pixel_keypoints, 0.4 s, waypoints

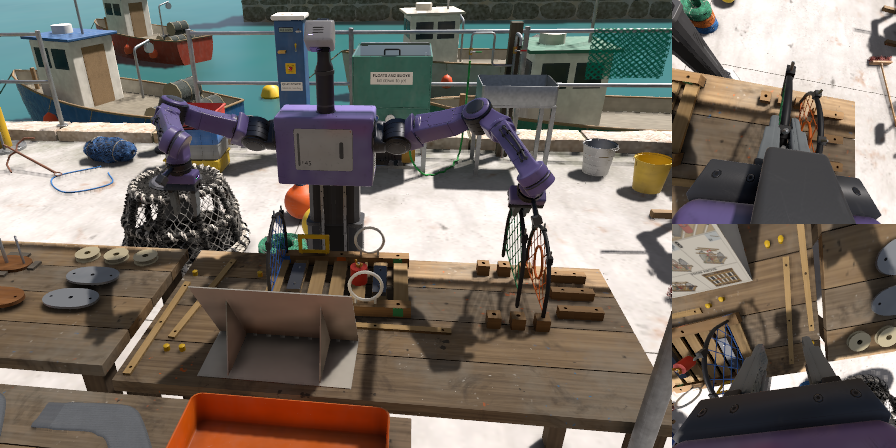R -438 -40 1587, 3 89 46, -99 -4 14, 50. L 546 -39 1604, 11 39 91, 99 4 -13, 16. Base. Camera 1033, -2 -89 -46

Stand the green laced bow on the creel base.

R345422500 L628444517626471517620470516 B500500500
